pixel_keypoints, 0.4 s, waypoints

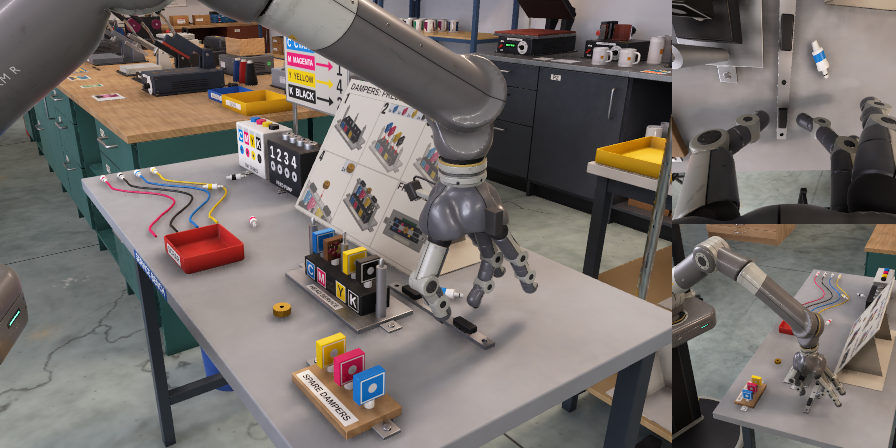R 171 104 820, 7 92 40, 84 -27 47, 36, tips 0 -32 175, 30 105 171, 0 27 178, -30 106 171. Camera 1332, -2 -93 -37

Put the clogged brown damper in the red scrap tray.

R620405469600542467637522474t500495501i500519486m500506500r500518486
